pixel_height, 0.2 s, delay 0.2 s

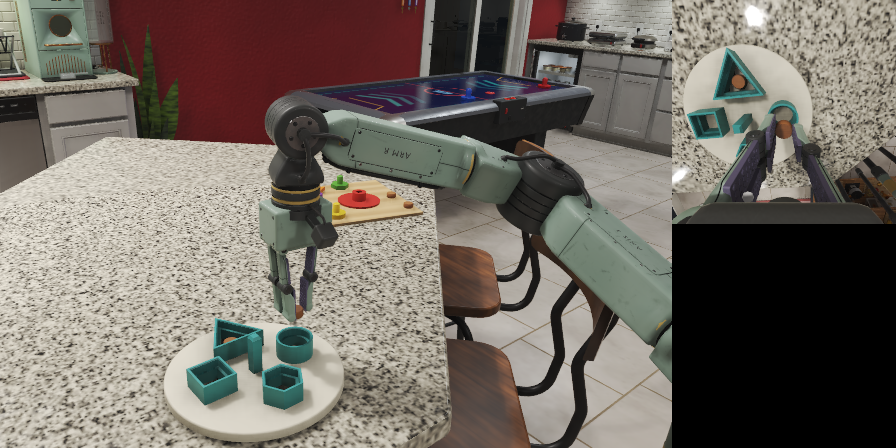R -47 412 709, -1 100 0, 84 1 55, 21. Base. Camera 514, 1 38 92, 100 -2 0

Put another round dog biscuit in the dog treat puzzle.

R294308089500500499499 B500500500
